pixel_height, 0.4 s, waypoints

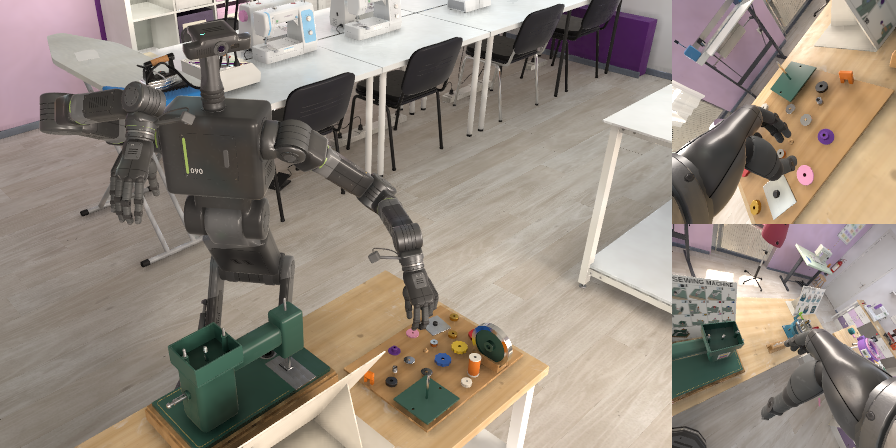R -415 745 1299, 0 100 0, -16 0 -99, 96, tips 15 -12 123, 21 106 124, 4 106 125, -13 107 122, -28 104 102. L 196 1188 1445, -2 100 4, -35 -4 94, 30, tips 15 -25 124, 24 -69 125, 6 -69 125, -10 -40 66, -22 -39 59. Base. Camera 1280, 0 52 85, 100 1 0

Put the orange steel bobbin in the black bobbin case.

R145204535500500500500t500500500 L434330056495501497501t500500500i500500500m500500500r500500500l500500500 B500500500
